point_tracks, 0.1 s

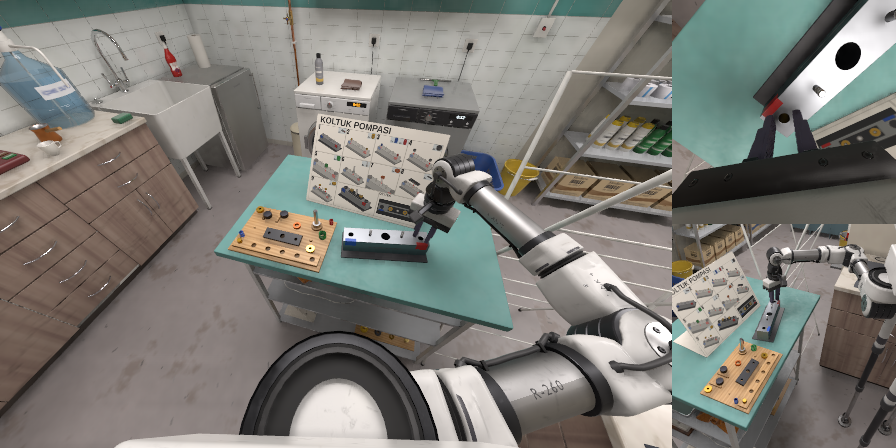R 250 34 651, 0 66 75, -78 -47 41, 25. Camera 1462, 0 -66 -75
0: (435.2, 204.7, 0.561)
1: (428.5, 238.4, 0.642)
2: (413.9, 230.8, 0.660)

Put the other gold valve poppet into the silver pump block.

0: (437.6, 198.5, 0.545)
1: (430.5, 233.9, 0.626)
2: (415.5, 226.1, 0.644)
